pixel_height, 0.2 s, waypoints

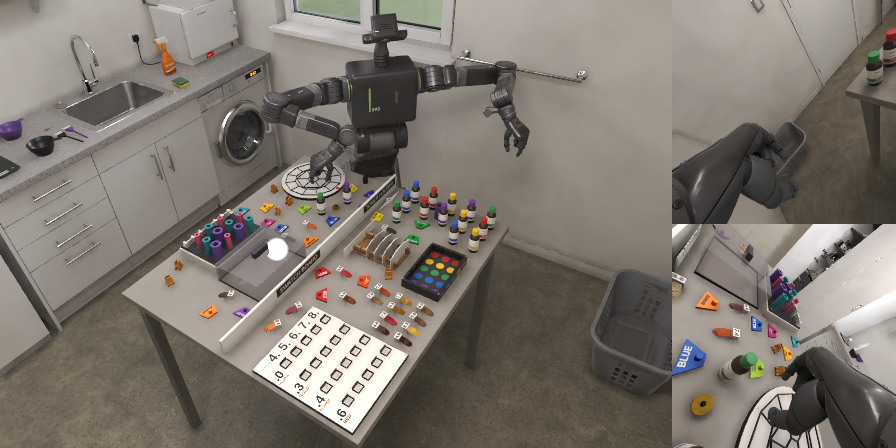R -133 1195 1739, -17 97 15, -91 -9 -40, 28, tips 15 17 124, 15 76 126, 6 44 74, -10 40 66, -21 39 59. L 651 1157 1822, 0 100 0, -61 0 79, 19, tips 15 -23 124, 15 -71 126, 6 -44 74, -10 -40 66, -22 -39 60. Base. Camera 1313, -4 63 77, 100 6 0

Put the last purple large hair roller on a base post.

R327177124496514498499t500500500i500500500m500500499r500500500l500501499 L512151155500500500501t500500500i500500500m500500500r500500500l500500500 B500500500
